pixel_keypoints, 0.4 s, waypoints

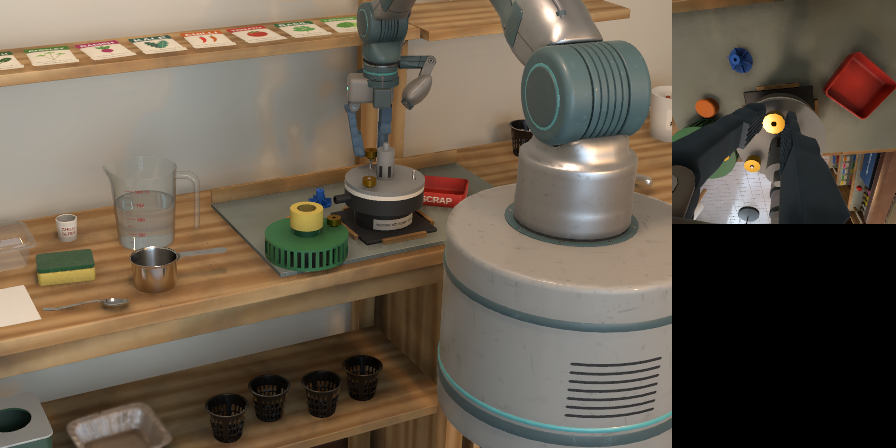R 79 -136 2109, -2 91 41, 100 -2 8, 24. Base. Camera 867, 2 -91 -41

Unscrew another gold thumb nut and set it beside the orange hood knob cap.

R541293497529384498549385497 B500500500
